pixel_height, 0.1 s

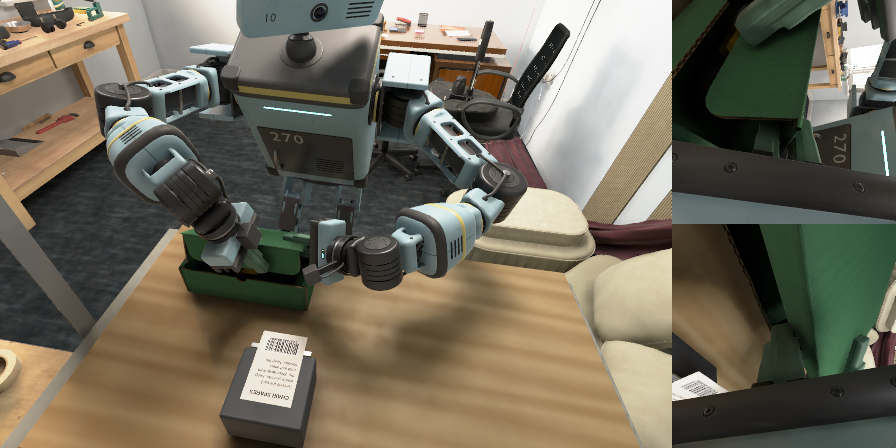R -126 499 442, 37 92 15, 17 -23 96, 0. L -76 491 498, -77 34 54, -1 -85 52, 9. Base. Camera 627, 2 66 75, 100 -3 0

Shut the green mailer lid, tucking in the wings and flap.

R259269122501500500500 L289248123515498496491 B500500500
